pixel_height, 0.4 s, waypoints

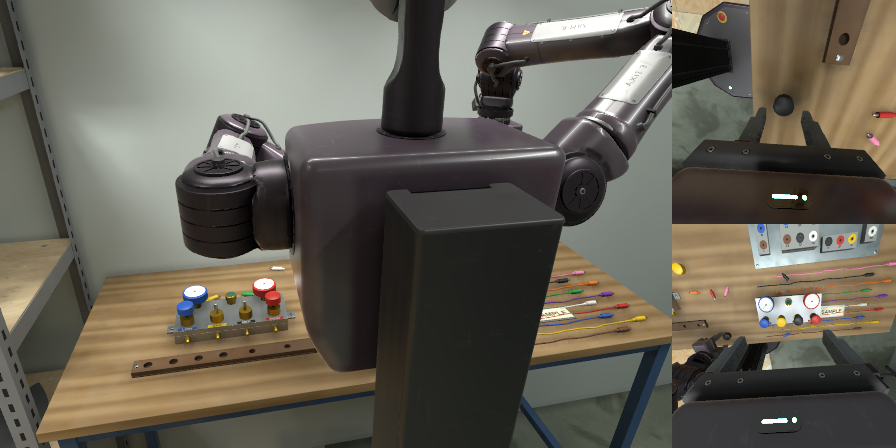R 325 330 944, 0 100 0, 98 0 20, 110. L 79 619 756, 0 100 0, -22 0 98, 50. Base. Camera 673, 0 42 91, 100 -1 0

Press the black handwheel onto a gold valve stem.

R484178344 L371343047500508500500 B500500500
